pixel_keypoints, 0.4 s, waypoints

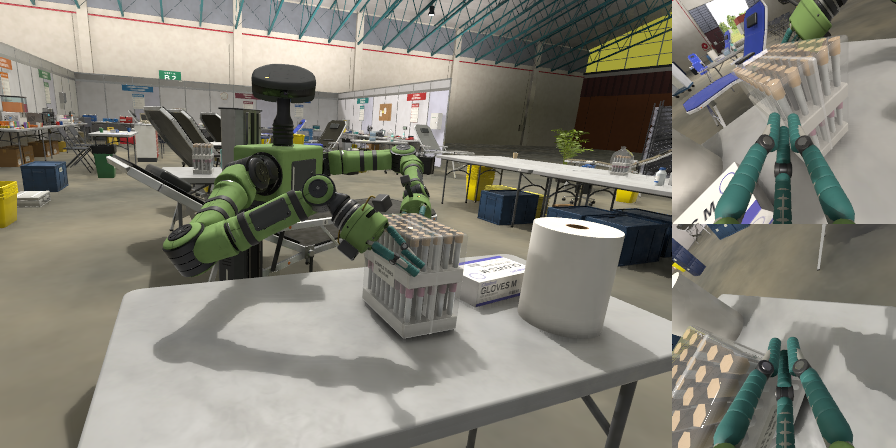R 144 81 718, 77 61 -20, -40 21 -89, 11. L 193 13 958, -20 41 -89, -97 -19 13, 12. Camera 412, 5 -97 -25

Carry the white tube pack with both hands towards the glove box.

R526505510579559516575568509 L577481496568505495585510494
